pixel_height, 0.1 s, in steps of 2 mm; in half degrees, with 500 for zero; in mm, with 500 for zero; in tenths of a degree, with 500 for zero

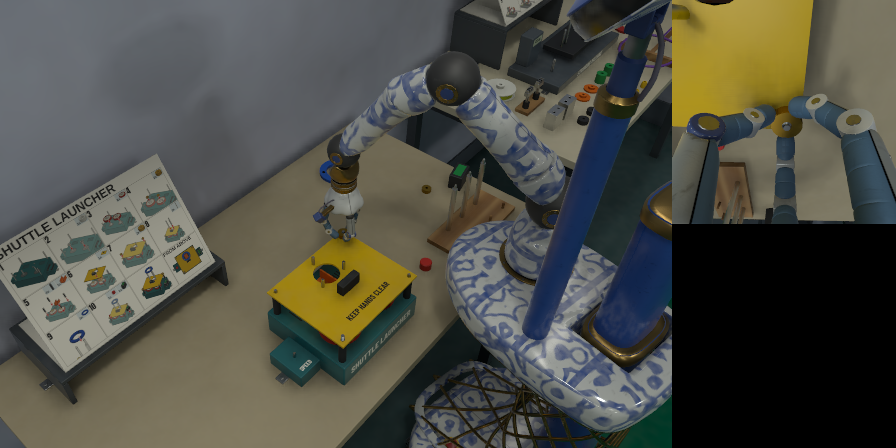R 18 1122 1117, 0 100 0, -35 0 93, 23, tips 0 -17 146, 20 2 146, -18 12 147. Base. Camera 2022, 0 70 71, 100 0 0

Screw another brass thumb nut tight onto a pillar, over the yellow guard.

R343230451500500500501t500499500i500502499m497500500 B500500500
